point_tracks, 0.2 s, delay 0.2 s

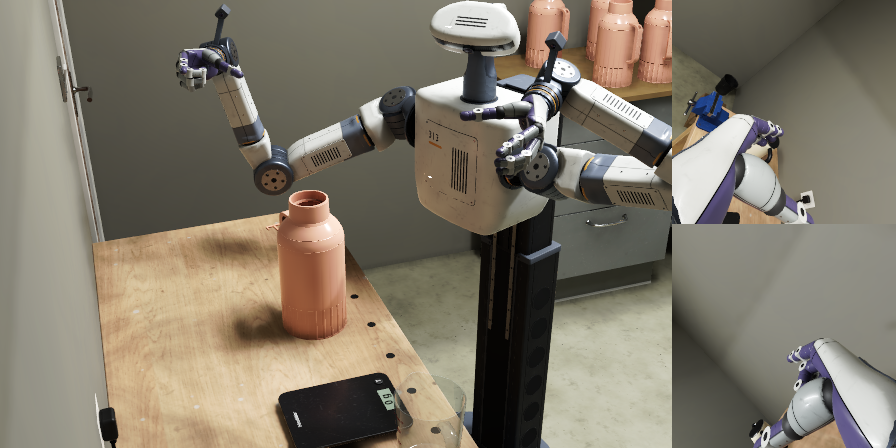R -247 -298 1693, 49 43 -76, -85 4 -53, 72, tips 15 -12 123, 16 105 124, 6 44 74, -10 40 67, -21 39 60. L 235 -140 1363, -93 25 -25, -36 -61 71, 96, tips 15 12 123, 21 -106 124, 4 -106 125, -13 -107 122, -28 -104 102. Base. Camera 1056, -3 -89 -46
0: (187.0, 54.2, 1.784)
1: (230.6, 72.7, 1.718)
2: (187.4, 70.1, 1.669)
3: (0.015, -0.012, 0.123)
4: (0.016, 0.105, 0.124)
5: (0.006, 0.044, 0.074)
6: (-0.010, 0.040, 0.067)
7: (-0.021, 0.039, 0.060)
10: (549.7, 117.5, 1.393)
11: (466.5, 115.2, 1.404)
12: (501.7, 154.3, 1.322)
13: (0.015, 0.012, 0.123)
14: (0.021, -0.106, 0.124)
15: (0.004, -0.106, 0.125)
16: (-0.013, -0.107, 0.122)
17: (-0.028, -0.104, 0.102)
base: (0.000, 0.000, 0.000)

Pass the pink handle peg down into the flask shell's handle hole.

0: (192.3, 62.4, 1.784)
1: (238.9, 70.3, 1.715)
2: (196.6, 77.0, 1.669)
4: (0.016, 0.106, 0.124)
6: (-0.010, 0.040, 0.066)
7: (-0.021, 0.039, 0.059)
10: (549.7, 117.4, 1.394)
11: (466.5, 115.1, 1.404)
12: (501.7, 154.2, 1.322)
